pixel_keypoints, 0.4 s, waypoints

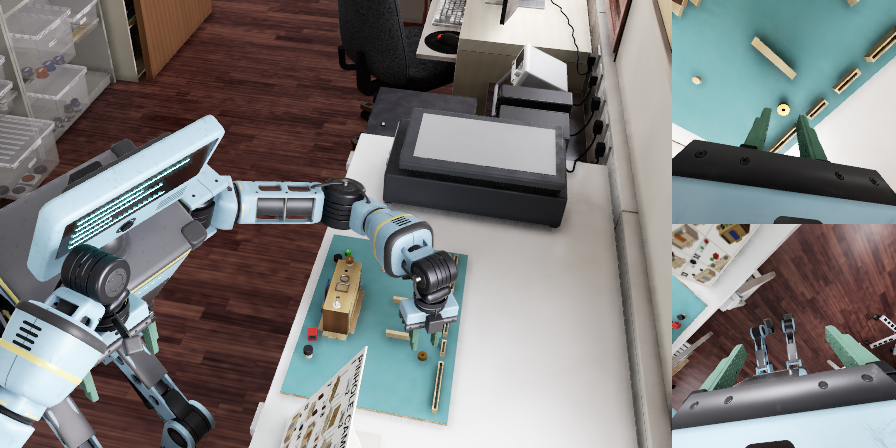R -338 229 1153, -1 76 65, -62 50 -61, 110. L 189 252 1556, -1 76 65, 97 -15 20, 36. Base. Camera 1257, 1 -76 -65

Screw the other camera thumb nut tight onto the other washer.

R273637500 L590636516597688515573696515
